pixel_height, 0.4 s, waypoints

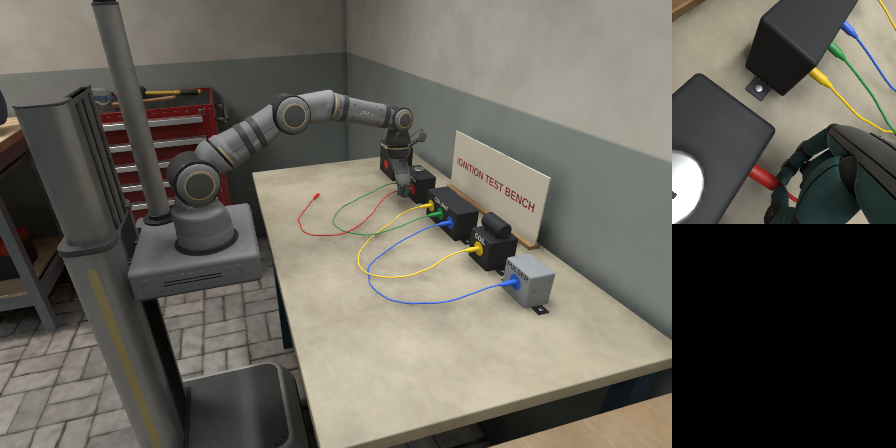R 174 501 1117, -2 87 49, 7 49 -87, 0, tips 13 31 91, 16 44 92, 6 38 52. Base. Camera 535, -2 47 88, 100 3 0

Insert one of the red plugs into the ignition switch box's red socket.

R402190035t505522485i504480484m500500500 B500500500
